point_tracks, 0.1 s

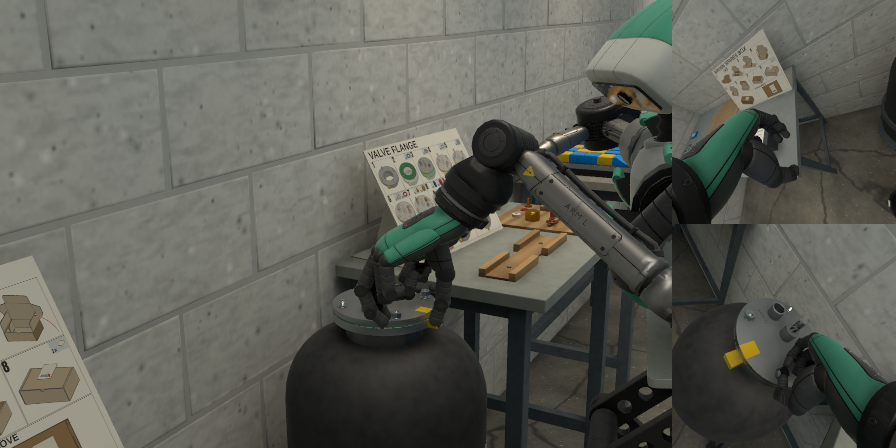R 177 136 1547, 3 97 26, -100 3 1, 3, tips 18 35 107, 18 64 108, 7 44 74, -10 40 66, -21 39 59. L 84 103 908, 3 96 26, 98 2 -19, 44, tips 15 -17 125, 24 -76 125, 6 -77 125, -10 -40 66, -22 -39 60. Base. Camera 567, -3 -97 -26
0: (425.4, 233.6, 1.516)
1: (431.3, 292.5, 1.547)
2: (419.4, 292.8, 1.547)
3: (0.018, 0.035, 0.107)
4: (0.018, 0.064, 0.108)
5: (0.007, 0.044, 0.074)
6: (-0.010, 0.040, 0.066)
7: (-0.021, 0.039, 0.059)
10: (407.1, 211.8, 0.877)
11: (436.4, 314.1, 0.902)
12: (380.4, 312.0, 0.914)
13: (0.015, -0.017, 0.125)
14: (0.024, -0.076, 0.125)
15: (0.006, -0.077, 0.125)
16: (-0.010, -0.040, 0.066)
17: (-0.022, -0.039, 0.060)
base: (0.000, 0.000, 0.000)

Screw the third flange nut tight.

0: (425.1, 233.7, 1.516)
1: (430.5, 292.6, 1.547)
2: (419.7, 292.9, 1.547)
3: (0.018, 0.037, 0.104)
4: (0.018, 0.059, 0.106)
5: (0.007, 0.044, 0.072)
6: (-0.010, 0.040, 0.064)
7: (-0.021, 0.039, 0.057)
10: (406.9, 211.9, 0.877)
11: (436.2, 314.1, 0.902)
12: (380.3, 312.1, 0.914)
16: (-0.010, -0.040, 0.067)
17: (-0.021, -0.040, 0.059)
